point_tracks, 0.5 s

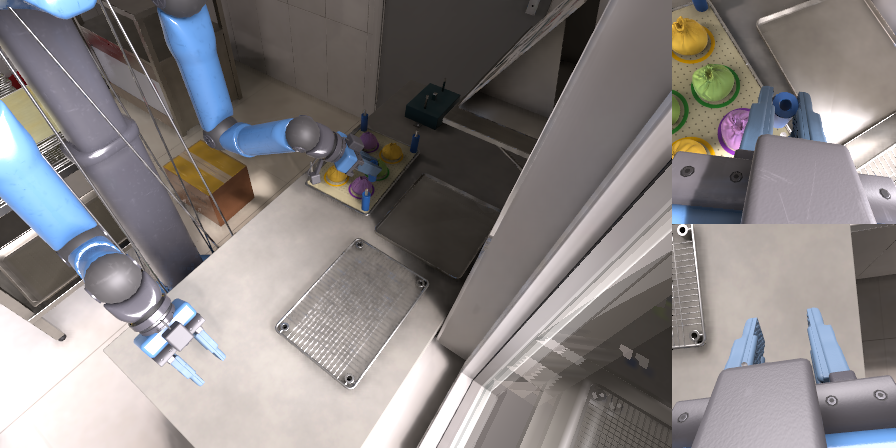R -228 249 696, 48 75 45, -57 66 -49, 42. L 93 -145 998, 74 22 63, 27 76 -59, 21. Base. Camera 848, -1 -61 -79
0: (159.4, 320.8, 0.642)
1: (218.3, 350.0, 0.711)
2: (192.6, 379.3, 0.681)
10: (336.8, 149.3, 0.922)
11: (374.6, 171.0, 0.986)
12: (369.3, 160.2, 1.010)
base: (0.000, 0.000, 0.000)

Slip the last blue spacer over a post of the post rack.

0: (159.3, 320.7, 0.642)
1: (218.3, 350.0, 0.711)
2: (192.6, 379.2, 0.681)
10: (290.0, 139.7, 0.940)
11: (328.3, 154.9, 1.018)
12: (321.4, 146.6, 1.038)
